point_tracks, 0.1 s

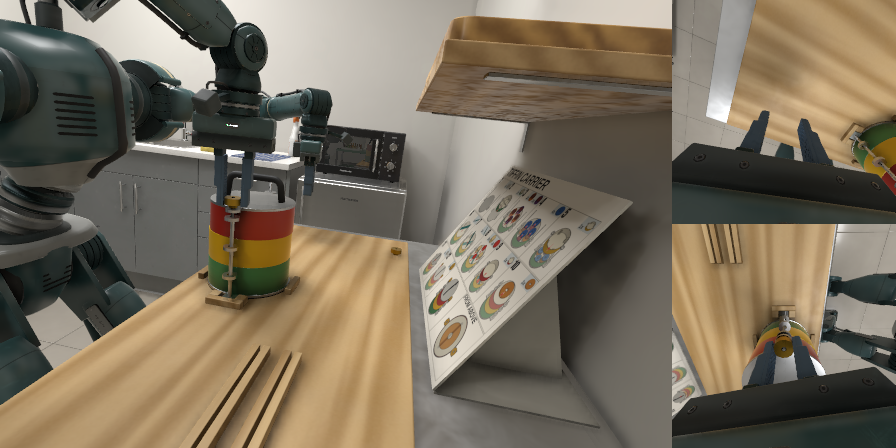R -156 -40 563, -11 96 26, -99 -9 -7, 24. L -69 -88 935, -10 96 26, -1 26 -96, 41. Base. Camera 1127, 11 -96 -26
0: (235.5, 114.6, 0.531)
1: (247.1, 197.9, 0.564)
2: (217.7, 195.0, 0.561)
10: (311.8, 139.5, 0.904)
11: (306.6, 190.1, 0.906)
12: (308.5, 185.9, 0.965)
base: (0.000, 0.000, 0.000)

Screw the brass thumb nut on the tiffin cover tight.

0: (235.8, 114.6, 0.531)
1: (243.5, 198.2, 0.559)
2: (222.2, 195.2, 0.563)
10: (311.9, 139.5, 0.904)
11: (306.7, 190.1, 0.906)
12: (308.6, 185.9, 0.965)
